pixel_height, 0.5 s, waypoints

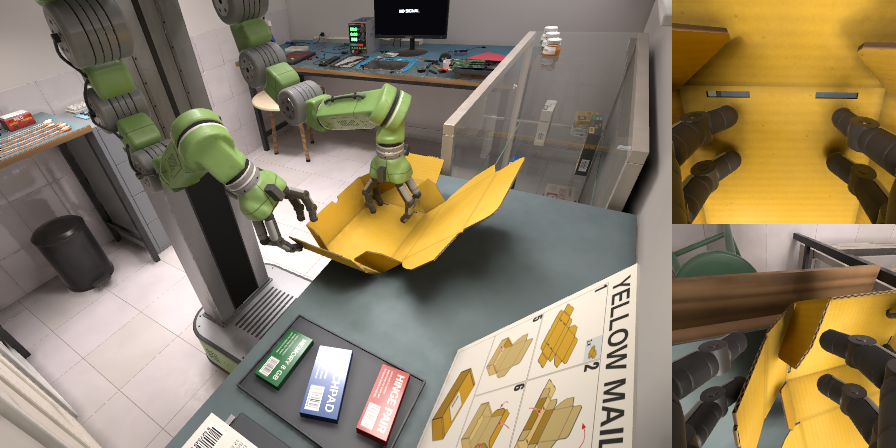R -119 444 568, 44 88 16, 43 -36 83, 50, tips 19 -33 147, 18 33 147, -18 33 147, -18 -35 147. L 84 526 727, 1 100 0, 82 -1 -57, 66, tips 19 41 147, 18 -41 147, -18 -40 146, -18 41 146. Base. Camera 544, -6 61 79, 100 10 0

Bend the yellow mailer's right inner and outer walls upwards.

R325195127477509527499t500500500i500500500m500500500r500503499 L390213003498499498485t500500500i500508500m500505501r500500500 B500500500
